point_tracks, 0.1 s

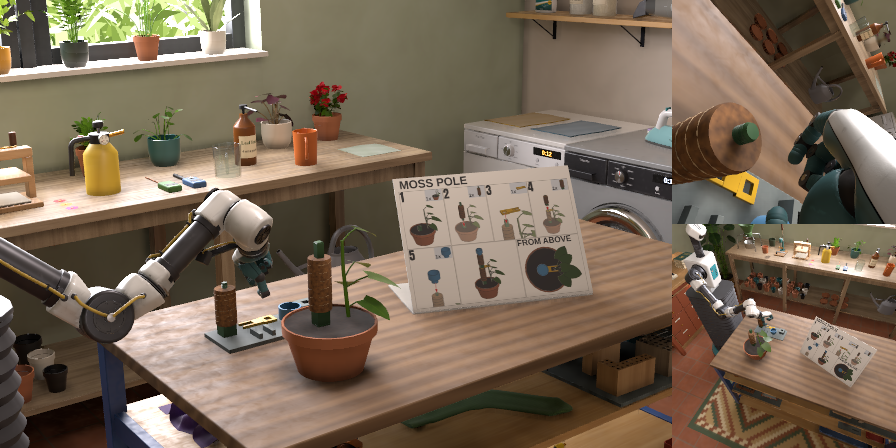R -158 139 2036, 31 84 45, -40 -31 86, 25, tips 16 19 106, 16 74 107, 6 43 74, -10 40 66, -21 39 60. Base. Camera 1636, -2 -96 -28
0: (237.6, 242.1, 1.983)
1: (261.7, 294.6, 2.017)
2: (254.4, 286.5, 2.056)
3: (0.016, 0.019, 0.106)
4: (0.016, 0.074, 0.107)
5: (0.006, 0.043, 0.074)
6: (-0.010, 0.040, 0.066)
7: (-0.021, 0.039, 0.060)
base: (0.000, 0.000, 0.000)

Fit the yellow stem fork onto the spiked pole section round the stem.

0: (236.4, 250.9, 2.003)
1: (261.7, 302.2, 2.038)
2: (251.6, 295.7, 2.075)
6: (-0.010, 0.040, 0.067)
7: (-0.021, 0.039, 0.059)
